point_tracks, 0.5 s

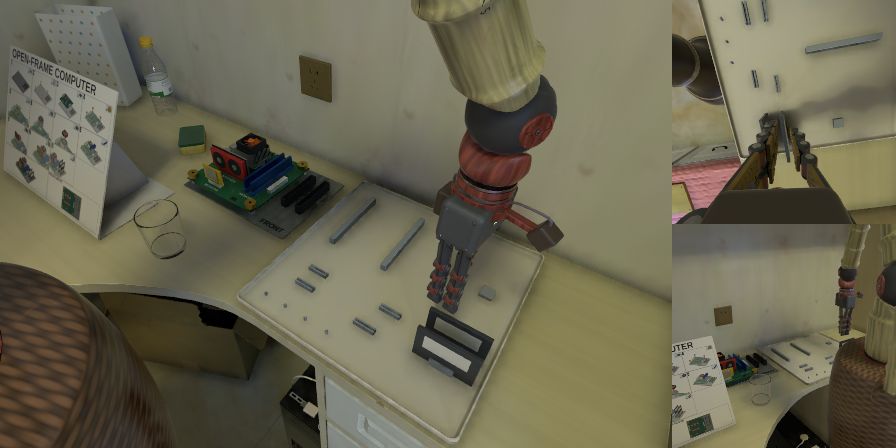R 163 93 589, -2 73 68, 68 -49 54, 19. Base. Camera 1379, 0 -73 -68
0: (469.3, 227.7, 0.507)
1: (441.7, 296.4, 0.578)
2: (456.2, 280.6, 0.599)
base: (0.000, 0.000, 0.000)

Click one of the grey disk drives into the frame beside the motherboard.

0: (487.8, 253.0, 0.509)
1: (460.7, 319.6, 0.579)
2: (471.5, 301.3, 0.602)
